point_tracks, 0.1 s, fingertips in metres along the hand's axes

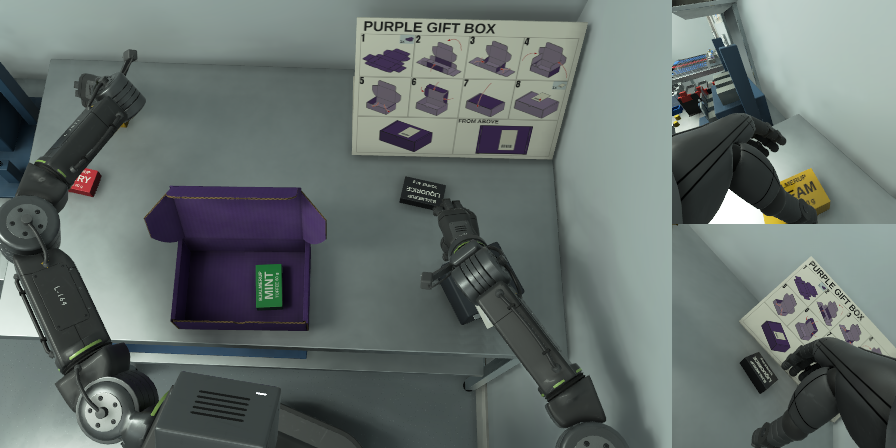R 192 18 1238, -2 18 98, -13 -98 17, 70, tips 13 -2 104, 18 80 105, 4 81 105, -10 81 102, -23 81 89. L -461 -282 1400, 9 -16 98, 98 18 -6, 72, tips 13 3 105, 18 -82 106, 4 -81 105, -11 -82 102, -23 -82 89. Base. Camera 2160, 1 -34 -94
0: (454.8, 221.1, 1.120)
1: (445.8, 257.8, 1.230)
2: (438.0, 209.1, 1.246)
3 thumb: (0.013, -0.002, 0.104)
4 index: (0.018, 0.080, 0.105)
5 middle: (0.004, 0.081, 0.105)
6 ring: (-0.010, 0.081, 0.102)
7 little: (-0.023, 0.081, 0.089)
10: (81.5, 82.0, 1.282)
11: (130.0, 87.9, 1.397)
12: (86.6, 80.5, 1.403)
13 thumb: (0.013, 0.003, 0.105)
14 index: (0.018, -0.082, 0.106)
15 middle: (0.004, -0.081, 0.105)
16 ring: (-0.011, -0.082, 0.102)
17 little: (-0.023, -0.082, 0.089)
base: (0.000, 0.000, 0.000)

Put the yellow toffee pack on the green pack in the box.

0: (454.9, 221.0, 1.120)
1: (445.8, 257.8, 1.230)
2: (438.0, 208.9, 1.246)
7 little: (-0.023, 0.082, 0.089)
10: (82.9, 85.9, 1.292)
11: (130.8, 91.5, 1.407)
12: (87.8, 84.1, 1.413)
17 little: (-0.024, -0.083, 0.089)
